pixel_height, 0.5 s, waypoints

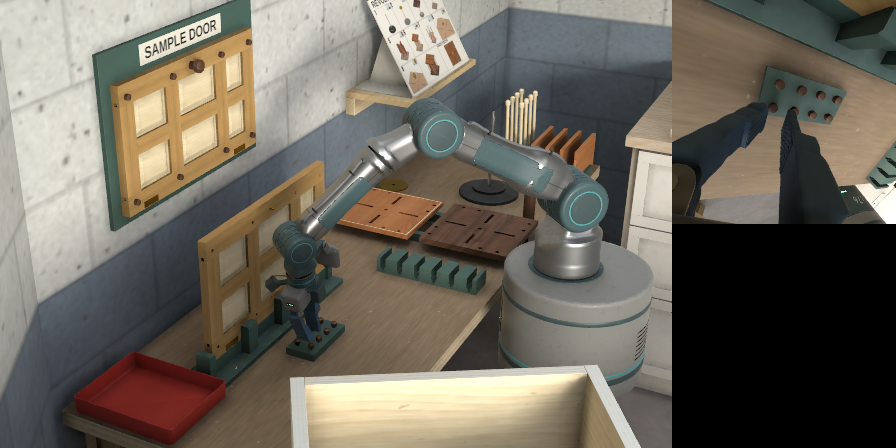R -58 1237 2058, 13 96 23, 45 -27 85, 21. Base. Camera 1310, 0 43 90, 100 0 0

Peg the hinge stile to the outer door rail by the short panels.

R311342030499501501500
